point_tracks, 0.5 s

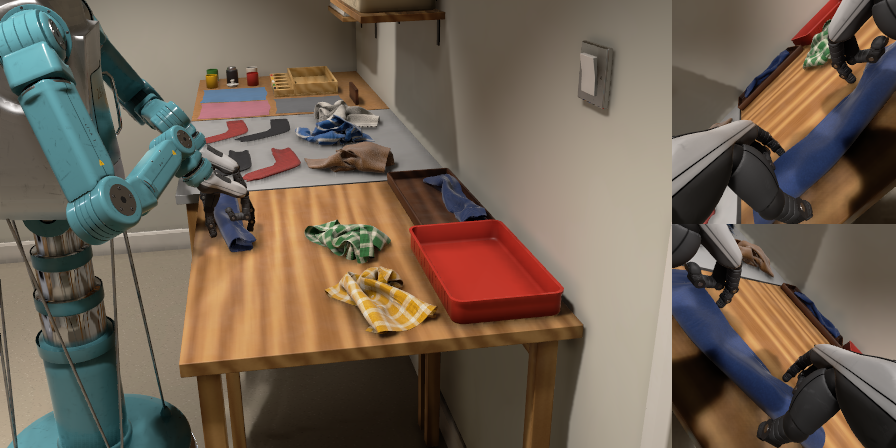R -220 9 1591, 4 93 37, 95 -15 29, 42, tips 15 7 124, 15 86 125, 7 43 74. L -259 -53 1756, 4 93 37, -99 8 -11, 47, tips 15 -4 124, 15 -89 125, 6 -44 74. Base. Camera 603, -3 -93 -37
0: (225.9, 173.4, 1.547)
1: (216.4, 229.7, 1.582)
2: (245.3, 225.2, 1.600)
3: (0.015, 0.007, 0.124)
4: (0.015, 0.086, 0.125)
5: (0.007, 0.043, 0.074)
10: (219.4, 150.6, 1.713)
11: (209.6, 201.3, 1.753)
12: (238.6, 199.0, 1.760)
13: (0.015, -0.004, 0.124)
14: (0.015, -0.089, 0.125)
15: (0.006, -0.044, 0.074)
base: (0.000, 0.000, 0.000)

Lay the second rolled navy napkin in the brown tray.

0: (225.9, 173.9, 1.548)
1: (218.2, 229.8, 1.584)
2: (243.6, 225.9, 1.600)
3: (0.015, 0.012, 0.124)
4: (0.015, 0.081, 0.125)
10: (219.3, 151.0, 1.713)
11: (211.3, 201.5, 1.754)
12: (236.6, 199.6, 1.760)
13: (0.015, -0.010, 0.124)
14: (0.015, -0.084, 0.125)
